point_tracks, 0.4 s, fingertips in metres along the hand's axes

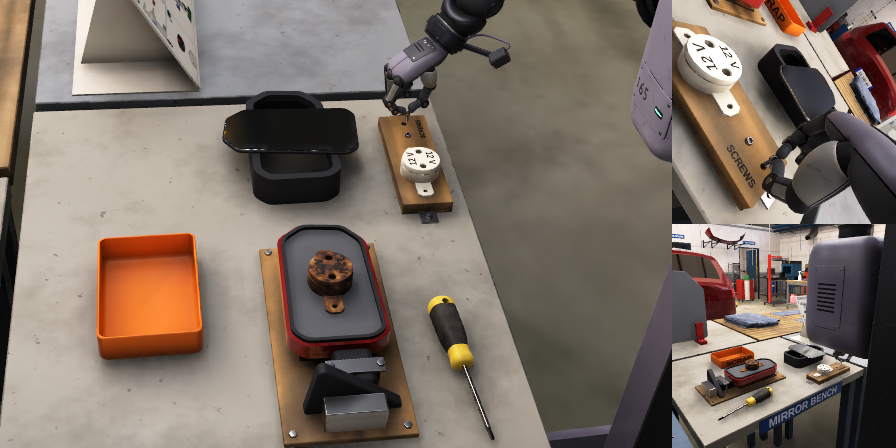R 100 -163 1588, -10 76 64, -91 18 -36, 0, tips 15 30 90, 16 46 92, 6 37 55, -8 35 49. Base. Camera 969, 6 -74 -67
0: (415.7, 40.9, 1.511)
1: (409.4, 110.9, 1.592)
2: (397.2, 112.9, 1.584)
3 thumb: (0.015, 0.030, 0.090)
4 index: (0.016, 0.046, 0.092)
5 middle: (0.006, 0.037, 0.055)
6 ring: (-0.008, 0.035, 0.049)
base: (0.000, 0.000, 0.000)

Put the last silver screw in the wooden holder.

0: (411.7, 49.6, 1.522)
1: (405.7, 118.8, 1.603)
2: (393.3, 120.8, 1.595)
3 thumb: (0.015, 0.032, 0.089)
4 index: (0.016, 0.043, 0.091)
5 middle: (0.006, 0.037, 0.056)
